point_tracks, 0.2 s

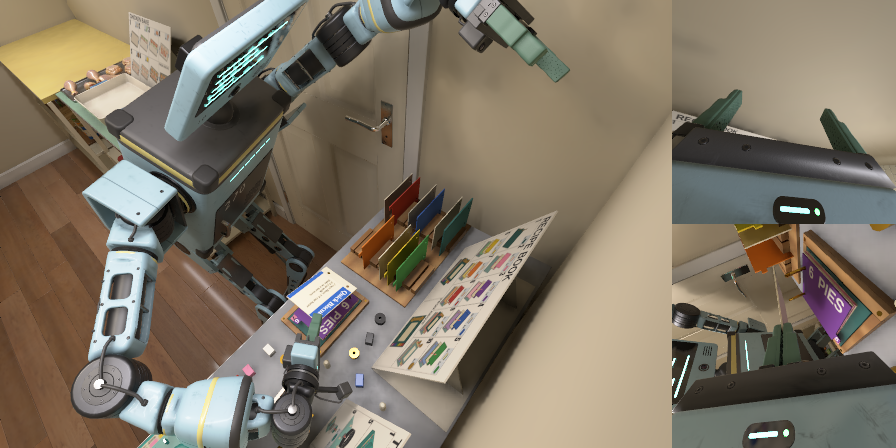R -42 214 752, 17 -61 77, -3 78 62, 1. L 256 -198 415, 49 82 -31, -69 14 -71, 110. Base. Camera 811, -12 -63 -77
0: (302.6, 371.2, 0.659)
1: (315.8, 316.8, 0.745)
2: (315.9, 322.7, 0.758)
10: (483.6, 0.2, 0.452)
11: (529.5, 49.2, 0.369)
12: (556.6, 70.2, 0.462)
base: (0.000, 0.000, 0.000)

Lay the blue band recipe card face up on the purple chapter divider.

0: (303.4, 372.9, 0.667)
1: (316.6, 318.8, 0.752)
2: (316.4, 324.1, 0.765)
10: (483.5, 0.2, 0.452)
11: (529.4, 49.1, 0.369)
12: (556.6, 70.2, 0.462)
